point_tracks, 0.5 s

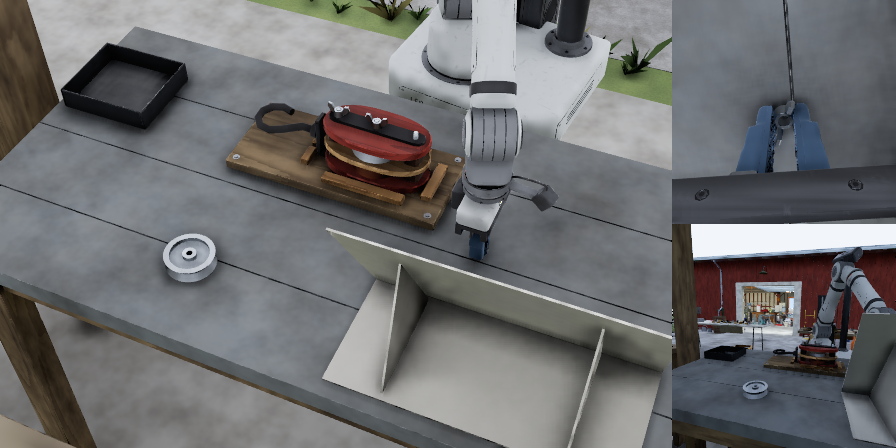R 214 32 1438, 3 68 73, -43 67 -60, 14. Base. Camera 1932, -4 -68 -73
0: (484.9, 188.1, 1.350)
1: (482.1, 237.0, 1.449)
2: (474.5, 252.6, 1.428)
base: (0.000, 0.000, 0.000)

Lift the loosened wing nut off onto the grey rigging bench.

0: (484.2, 194.3, 1.359)
1: (480.8, 244.1, 1.455)
2: (474.7, 256.5, 1.439)
